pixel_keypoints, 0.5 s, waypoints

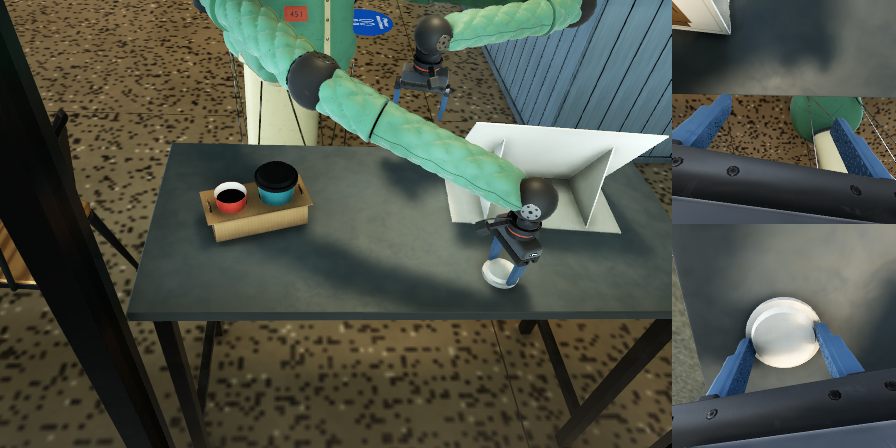R 370 97 1183, -7 70 72, -33 -69 64, 65. L 212 -292 1383, -6 70 71, -98 -16 7, 106. Base. Camera 1765, 6 -70 -72

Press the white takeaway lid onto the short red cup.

R678492481671570484652531481 L588269500 B500500500
